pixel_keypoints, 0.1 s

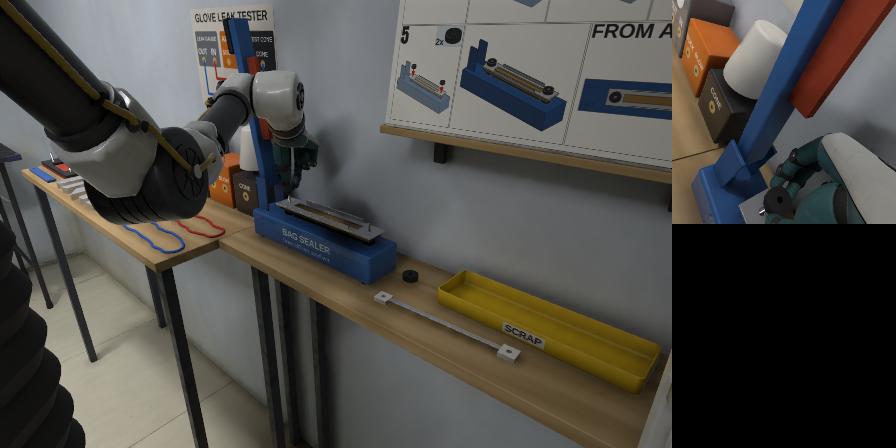R -93 -80 909, -2 89 46, 15 -45 88, 19, tips 14 29 124, 25 65 126, 6 63 124, -9 40 58, -21 39 53. Base. Camera 424, -3 -91 -41

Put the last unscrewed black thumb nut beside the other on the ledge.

R451349499452441506454435492t503513497i498490497m500497499r500501499l500500499 B500500500
